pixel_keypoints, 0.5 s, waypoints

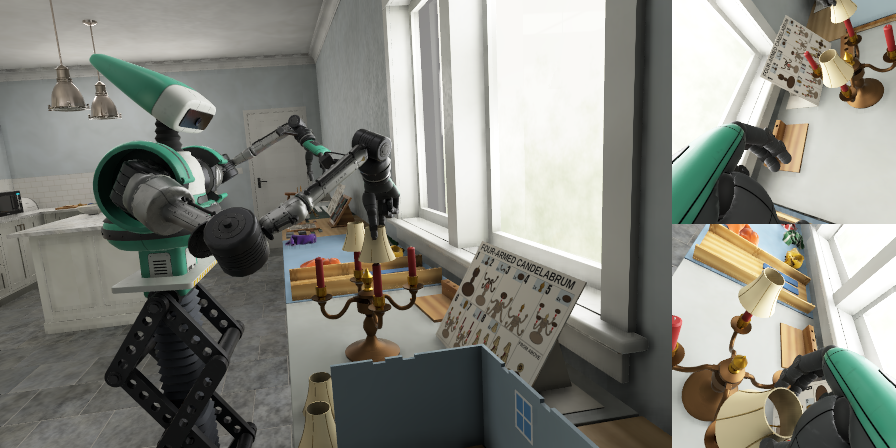R 93 16 1002, 6 99 15, 23 -16 96, 44, tips 15 16 124, 24 76 126, 6 75 125, -10 41 59, -21 40 54. L -62 -169 1546, 8 98 16, -73 -5 68, 57, tips 15 -11 125, 24 -83 125, 6 -83 125, -10 -40 66, -21 -39 60. Base. Camera 538, -8 -98 -16

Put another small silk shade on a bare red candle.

R536443502538523510541516495t501506500i500497499m500497499r500500500l501500501 Lt500499500i500500500r500500500l500500500 B500500500
